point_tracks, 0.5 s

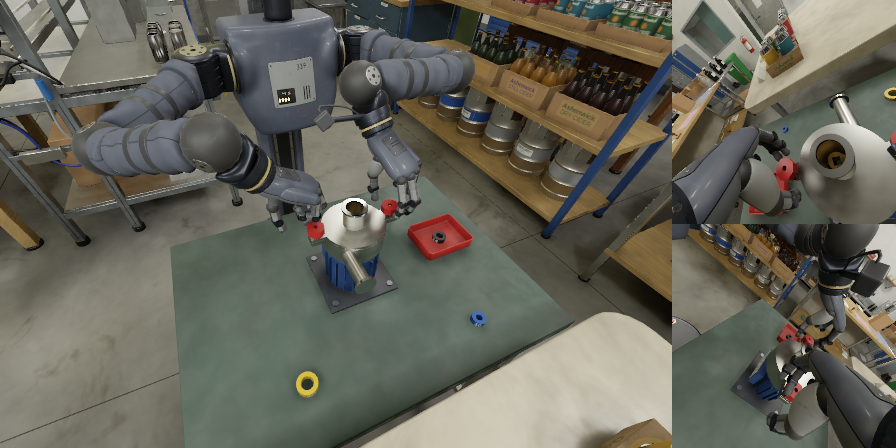R -69 -6 569, 0 70 71, 90 -31 31, 37, tips 15 15 125, 24 78 125, 7 58 119, -10 40 66, -22 40 59. L 101 -41 608, 0 71 71, -68 -52 51, 47, tips 15 -15 124, 24 -78 126, 7 -78 125, -10 -41 66, -21 -39 60. Camera 591, 1 -70 -71
0: (291.2, 164.8, 0.483)
1: (282.8, 224.4, 0.560)
2: (312.0, 214.9, 0.577)
3: (0.015, 0.015, 0.125)
4: (0.024, 0.078, 0.125)
5: (0.007, 0.058, 0.119)
6: (-0.010, 0.040, 0.066)
7: (-0.022, 0.040, 0.059)
10: (395.1, 148.7, 0.523)
11: (373.5, 194.0, 0.625)
12: (399.9, 210.7, 0.590)
13: (0.015, -0.015, 0.124)
14: (0.024, -0.078, 0.126)
15: (0.007, -0.078, 0.125)
16: (-0.010, -0.041, 0.066)
17: (-0.021, -0.039, 0.060)

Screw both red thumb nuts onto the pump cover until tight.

0: (311.3, 172.5, 0.479)
1: (296.8, 234.5, 0.550)
2: (332.1, 218.7, 0.578)
4: (0.023, 0.078, 0.125)
5: (0.006, 0.087, 0.126)
6: (-0.010, 0.040, 0.065)
10: (399.2, 150.9, 0.523)
11: (376.7, 195.7, 0.625)
12: (403.2, 212.6, 0.591)
13: (0.016, -0.015, 0.124)
14: (0.024, -0.079, 0.126)
